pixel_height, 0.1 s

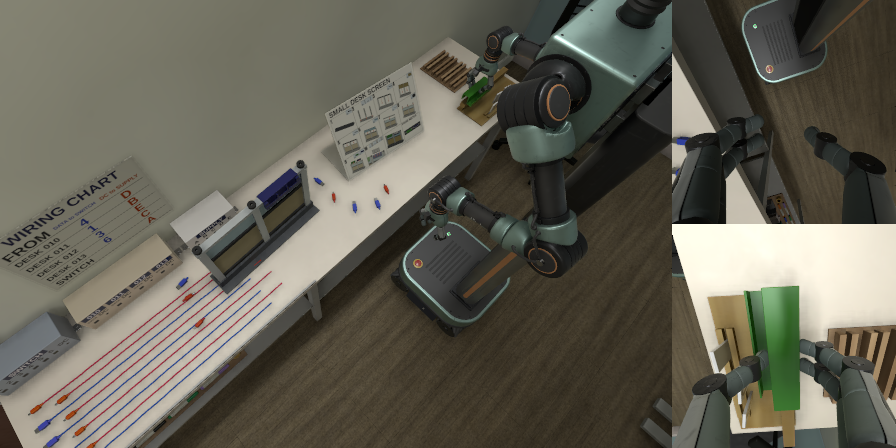R 591 1177 1212, -2 100 2, -68 -3 73, 27, tips 0 -22 145, 12 22 146, -12 22 146. L 316 1136 534, 7 100 -2, 37 -4 -93, 44, tips 0 31 145, 12 -30 147, -12 -30 147. Base. Camera 1271, 0 90 44, 100 0 0

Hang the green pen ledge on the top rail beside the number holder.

R477086128500500500486t500516494i500488496m500488496 L430228135500500500501t500500500i500500500m500500500
